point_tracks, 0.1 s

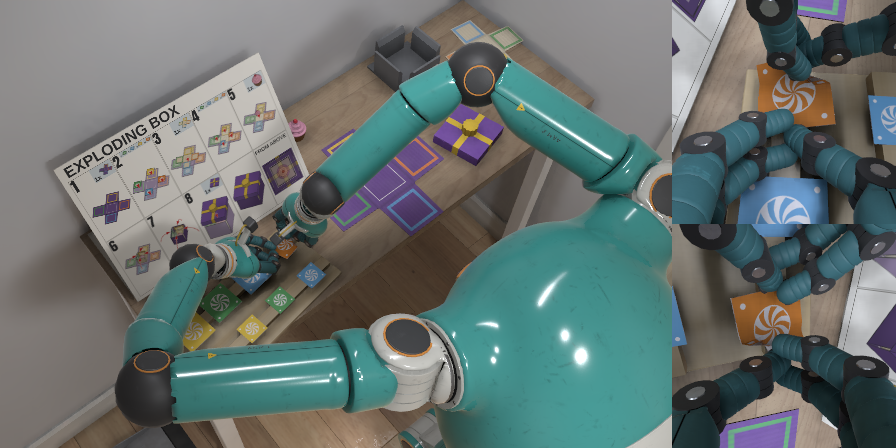R -84 13 1379, -27 27 92, -70 -71 0, 0, tips 0 -4 144, 12 0 144, -12 0 144. L -128 54 1379, 44 -6 90, 75 57 -33, 0, tips 0 9 144, 12 -2 146, -12 2 140. Base. Camera 2021, 0 -52 -85
0: (306.0, 212.1, 1.269)
1: (294.7, 233.8, 1.379)
2: (287.3, 226.3, 1.379)
3: (0.000, -0.004, 0.144)
4: (0.012, 0.000, 0.144)
5: (-0.012, 0.000, 0.144)
10: (231.6, 257.9, 1.271)
11: (271.3, 254.4, 1.375)
12: (263.8, 248.3, 1.382)
13: (0.000, 0.009, 0.144)
14: (0.012, -0.002, 0.146)
15: (-0.012, 0.002, 0.140)
base: (0.000, 0.000, 0.000)

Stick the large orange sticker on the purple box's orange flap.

0: (304.8, 212.4, 1.269)
1: (293.7, 234.1, 1.380)
2: (286.3, 226.6, 1.380)
3: (0.000, 0.021, 0.126)
4: (0.012, -0.017, 0.135)
5: (-0.012, -0.017, 0.134)
10: (232.5, 261.5, 1.279)
11: (272.0, 258.0, 1.383)
12: (264.4, 251.9, 1.390)
13: (0.000, 0.007, 0.144)
14: (0.012, -0.002, 0.145)
15: (-0.012, -0.005, 0.146)
